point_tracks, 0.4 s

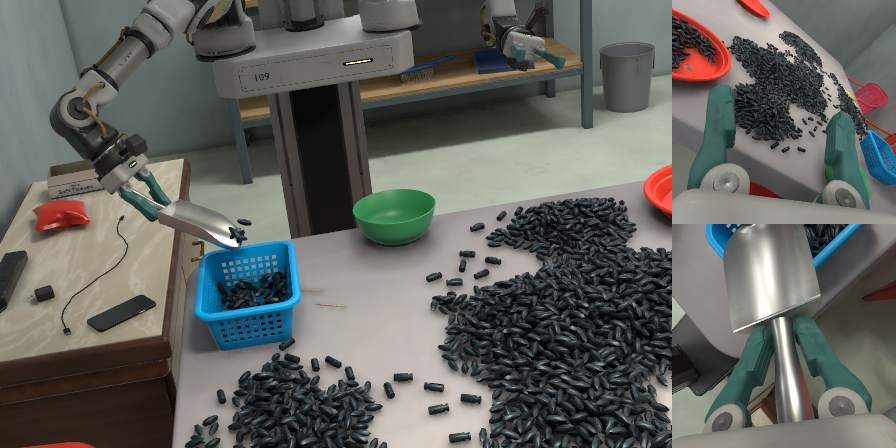R -288 -27 1440, 63 75 20, -37 52 -77, 16. L 394 -319 1725, 22 45 -86, -95 -12 -30, 72. Camera 717, -13 -90 -42
0: (105.0, 149.7, 1.415)
1: (161.8, 200.9, 1.454)
2: (150.2, 212.2, 1.426)
10: (514.6, 40.2, 1.829)
11: (517.9, 53.3, 1.711)
12: (559.7, 61.6, 1.739)

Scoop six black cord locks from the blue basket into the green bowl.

0: (104.7, 149.5, 1.415)
1: (159.2, 203.1, 1.447)
2: (152.7, 209.4, 1.432)
